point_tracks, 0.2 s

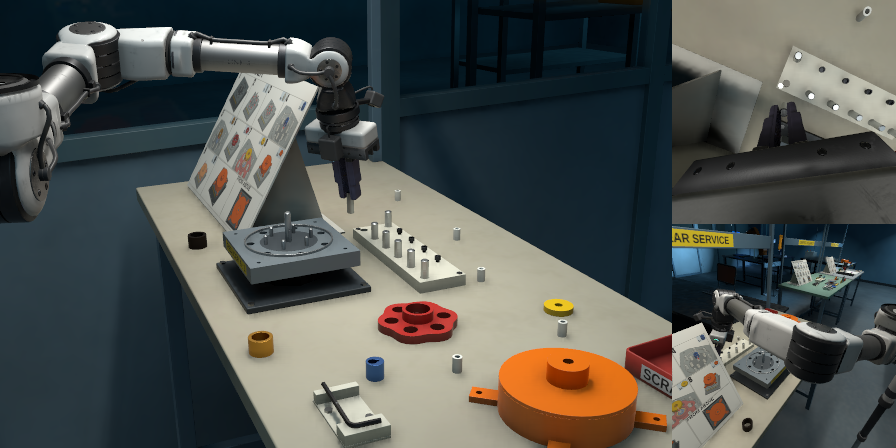R 23 -56 1352, 14 86 50, 84 16 -51, 11. Base. Camera 490, -3 -94 -33
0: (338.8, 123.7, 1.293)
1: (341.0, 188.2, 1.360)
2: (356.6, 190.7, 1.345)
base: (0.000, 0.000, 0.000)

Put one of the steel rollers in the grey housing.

0: (315.0, 113.2, 1.252)
1: (319.2, 180.6, 1.318)
2: (332.8, 182.8, 1.304)
